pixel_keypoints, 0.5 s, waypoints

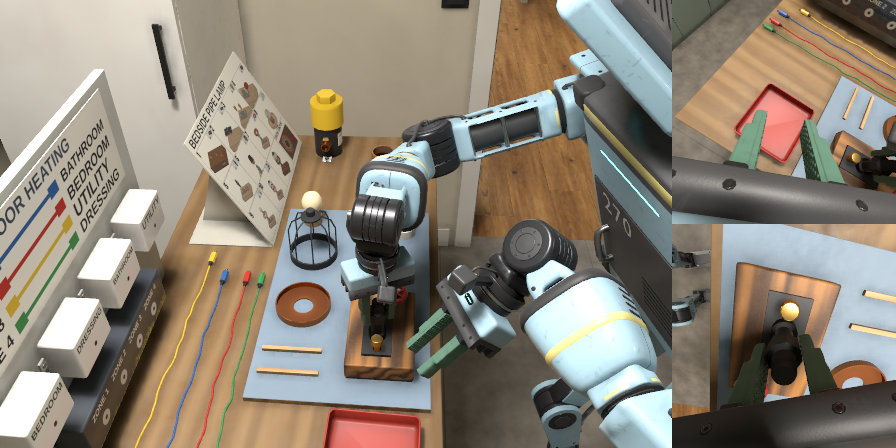R 71 153 1085, 4 77 64, -95 24 -22, 32. L 117 178 855, -65 68 33, -25 -61 75, 35. Base. Camera 927, -4 -77 -64

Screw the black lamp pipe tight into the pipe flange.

R540556500562625501520640500 L650610500 B500500500
